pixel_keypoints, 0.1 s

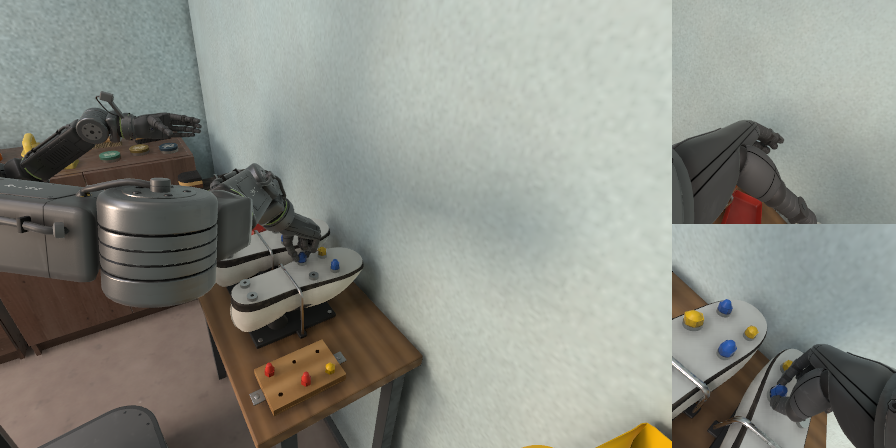R -72 64 755, -5 85 52, 85 -24 47, 3, tips 12 29 104, 14 53 105, 6 37 53, -8 35 48, -18 34 44. L -378 -239 912, 92 29 -24, -36 46 -81, 81, tips 13 10 103, 18 -89 104, 3 -89 105, -11 -90 102, -24 -88 86. Base. Camera 592, 3 -85 -53

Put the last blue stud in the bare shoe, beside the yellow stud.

R464469500460545507469545494t502515494i501484495m500500500r500500499l500500500 L309339500333363500361347500 B500500500
